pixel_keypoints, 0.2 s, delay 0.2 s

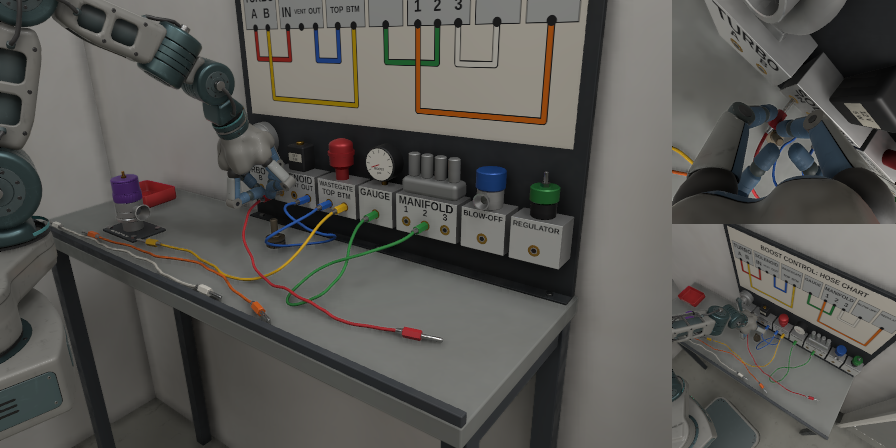R -127 -58 1099, 32 68 66, 76 23 -61, 26, tips 0 -25 161, -1 0 150, 0 20 124, -21 0 124. Base. Camera 431, -5 -93 -36

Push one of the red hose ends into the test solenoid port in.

R410387504433450503444454512t500514494i501500501m500501501r500500500
